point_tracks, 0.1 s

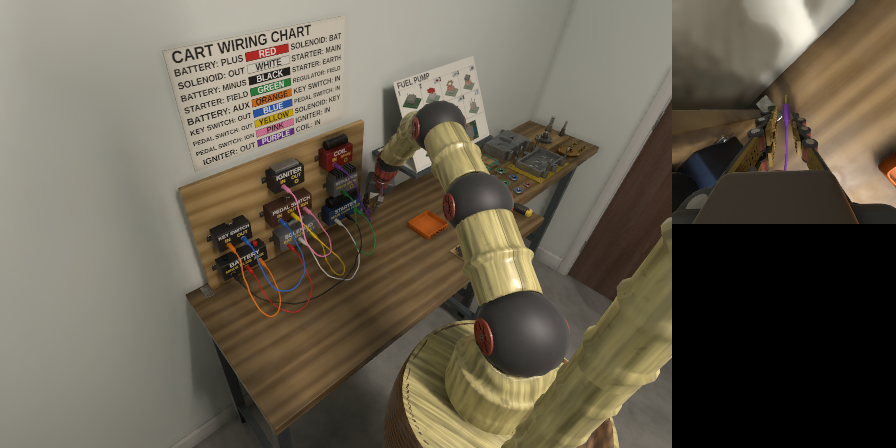R 129 -68 1478, -16 50 85, 99 13 11, 21. Camera 1833, 1 -76 -65
0: (376.7, 187.1, 1.375)
1: (363.6, 204.5, 1.475)
2: (374.0, 205.9, 1.480)

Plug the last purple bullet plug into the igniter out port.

0: (374.5, 187.4, 1.390)
1: (363.3, 206.8, 1.487)
2: (373.7, 207.8, 1.490)
